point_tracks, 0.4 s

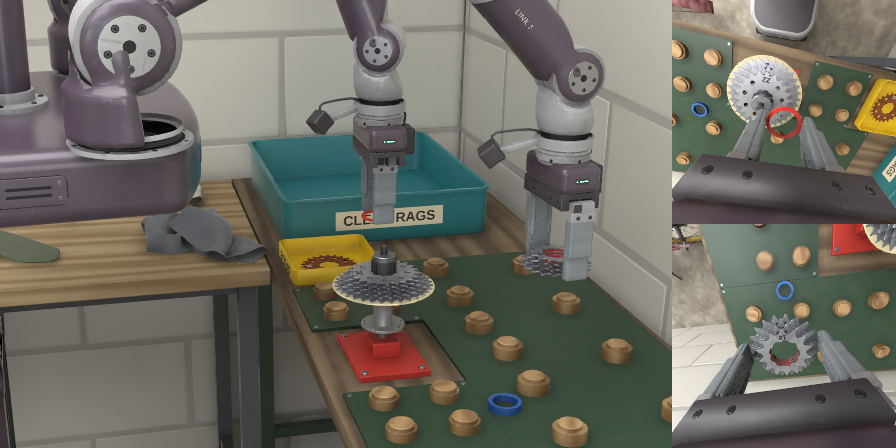R 265 38 1304, 0 94 33, -29 -31 90, 84. L 57 -21 1480, 0 94 34, -24 -33 91, 45. Base. Camera 670, 0 -94 -33
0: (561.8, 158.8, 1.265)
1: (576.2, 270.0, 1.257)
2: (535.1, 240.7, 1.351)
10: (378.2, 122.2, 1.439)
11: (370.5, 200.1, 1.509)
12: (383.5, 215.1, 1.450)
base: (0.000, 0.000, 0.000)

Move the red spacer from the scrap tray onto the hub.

0: (561.9, 158.5, 1.265)
1: (573.7, 267.8, 1.263)
2: (537.4, 241.9, 1.346)
10: (384.6, 151.8, 1.417)
11: (377.4, 230.9, 1.483)
12: (389.5, 245.2, 1.429)
